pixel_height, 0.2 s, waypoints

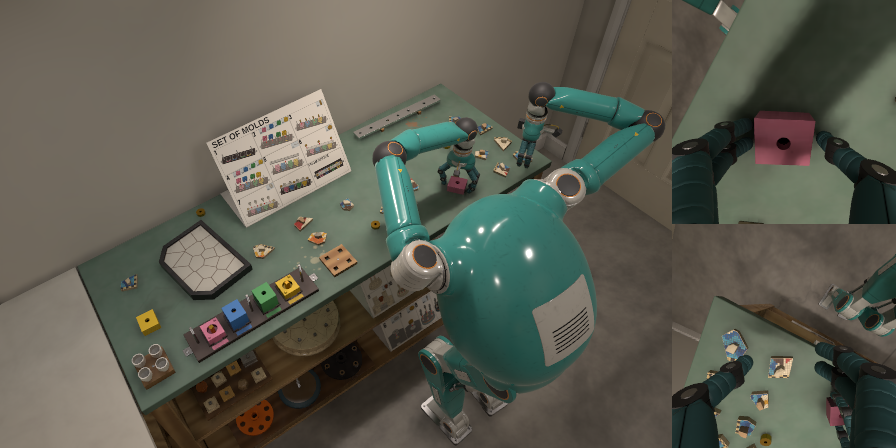R 523 1245 1303, 1 100 0, -42 0 -91, 67, tips 0 -43 145, 12 42 147, -12 42 147. L 308 1336 1275, -1 100 0, -93 -1 38, 70, tips 0 44 145, 12 -42 147, -12 -42 147. Base. Camera 1354, -6 76 64, 100 7 0

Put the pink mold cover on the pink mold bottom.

R526154108500500500501t500500500i500500500m500500500 L456183018500500500478t500488500i500512500m500512500
